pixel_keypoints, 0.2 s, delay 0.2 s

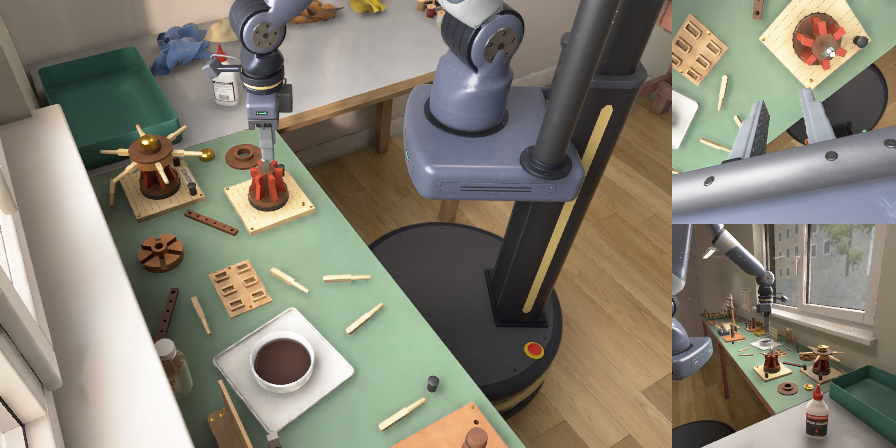R -116 -136 1020, -1 70 72, -3 -72 69, 33. Base. Camera 833, 1 -70 -72

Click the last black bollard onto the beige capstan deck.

R461335439464442443464410445 B500500500
